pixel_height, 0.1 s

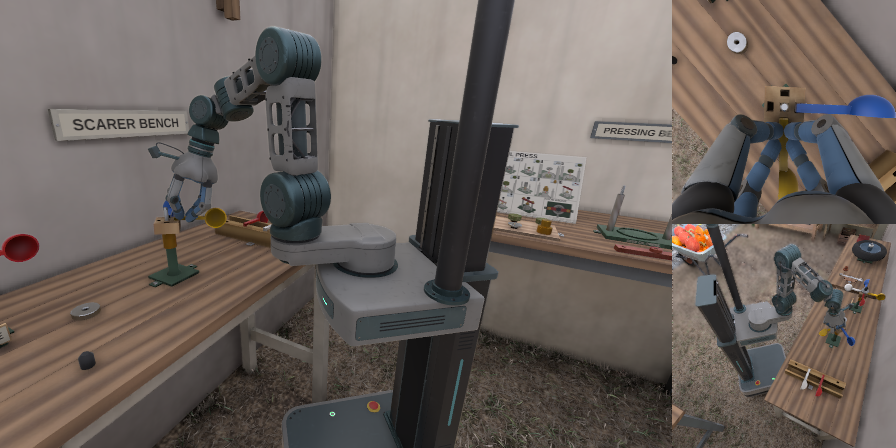R -379 271 815, -28 95 -12, 35 22 91, 12, tips 0 -14 156, 14 0 155, 0 17 157, -18 0 157. Base. Camera 444, 1 33 94, 100 -4 0

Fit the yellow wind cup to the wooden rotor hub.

R184212172500480500488t500512494i483500490m500478487r521500488 B500500500
